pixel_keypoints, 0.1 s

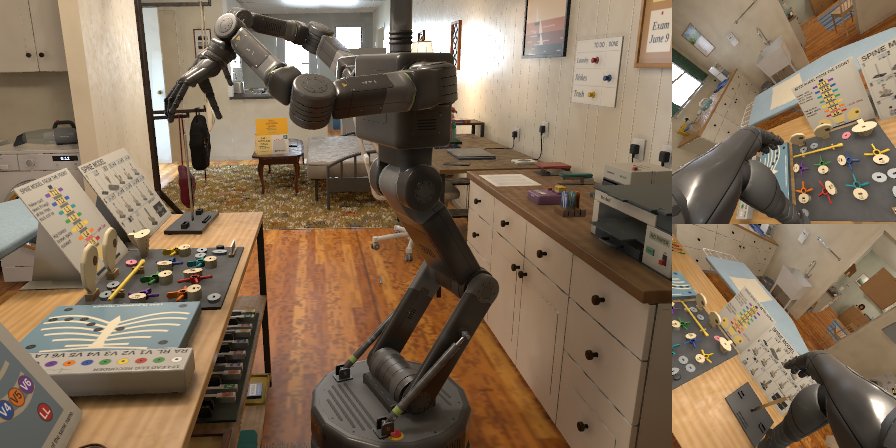R -399 -455 1790, 2 96 27, -93 11 -34, 96, tips 15 -12 123, 21 106 124, 4 106 125, -13 107 122, -28 104 102. L -350 -269 1380, 1 96 27, 93 -11 36, 96, tips 15 12 123, 21 -106 124, 4 -106 125, -13 -107 122, -28 -104 102. Base. Camera 1297, -2 -96 -27

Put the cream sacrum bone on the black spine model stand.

R375238509396295506360296509 L355263500 B500500500
